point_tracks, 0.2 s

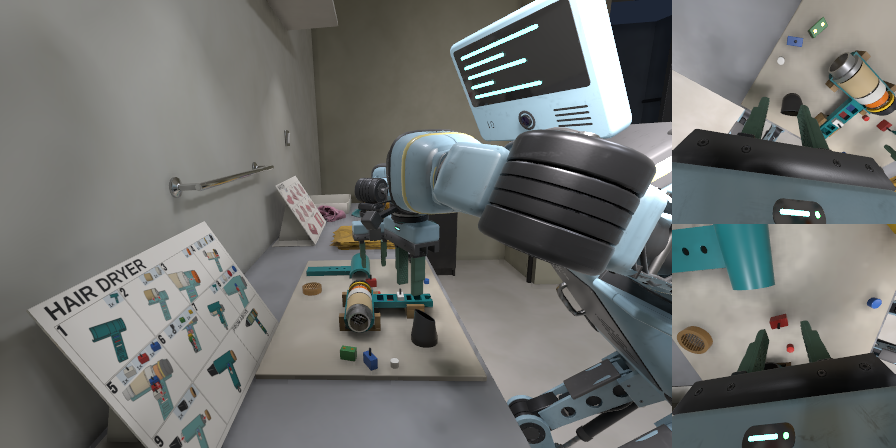R 108 110 971, 6 97 23, 100 -7 5, 46. L 135 108 619, 5 97 25, -31 -22 92, 41. Base. Camera 424, -5 -97 -23
0: (371.4, 220.8, 0.943)
1: (361.3, 262.2, 0.969)
2: (383.9, 260.5, 0.973)
10: (408.8, 218.3, 0.590)
11: (400.3, 275.6, 0.647)
12: (417.3, 288.3, 0.591)
base: (0.000, 0.000, 0.000)

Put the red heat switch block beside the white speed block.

0: (368.3, 224.3, 0.942)
1: (358.3, 265.8, 0.966)
2: (380.9, 264.1, 0.971)
10: (413.5, 219.5, 0.530)
11: (402.0, 283.5, 0.585)
12: (425.7, 297.0, 0.532)
